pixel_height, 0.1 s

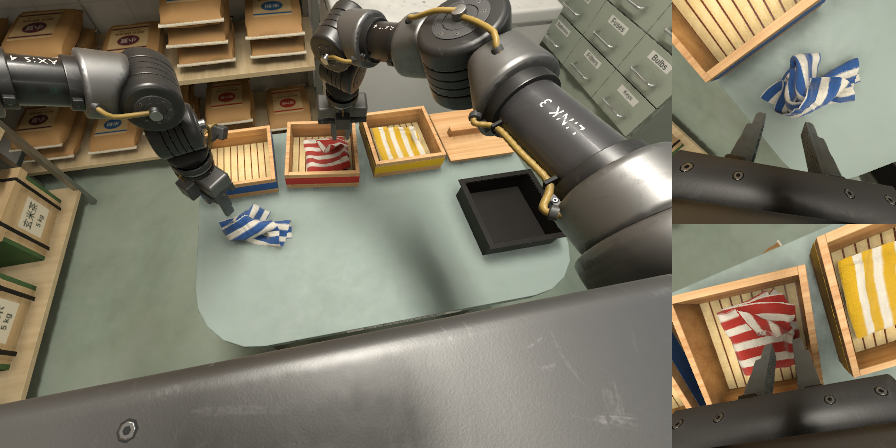R 13 579 590, -1 99 17, 100 0 6, 22. L -253 561 366, 0 100 0, 82 0 -57, 45. Camera 682, 0 87 49, 100 0 0

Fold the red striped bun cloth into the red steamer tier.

R339134102501489498500 L218203121
